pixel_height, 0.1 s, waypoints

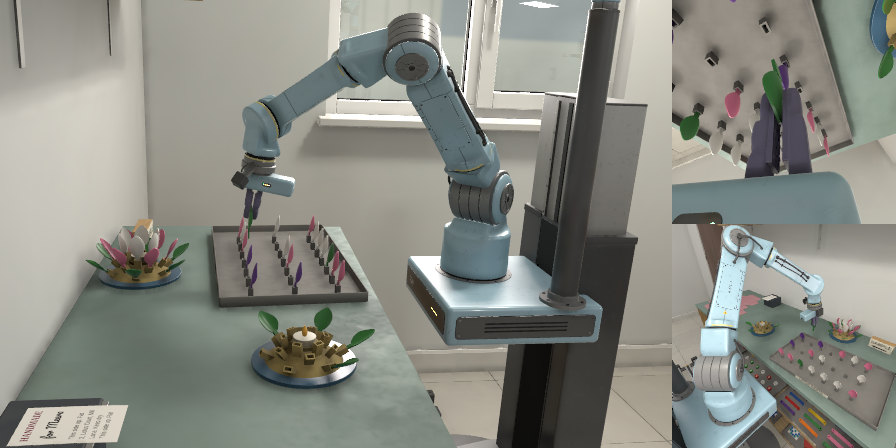R -162 346 1312, -16 99 2, -99 -17 3, 3. Base. Camera 508, 1 27 96, 100 -4 0

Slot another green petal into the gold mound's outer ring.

R249212162500499500497 B500502500
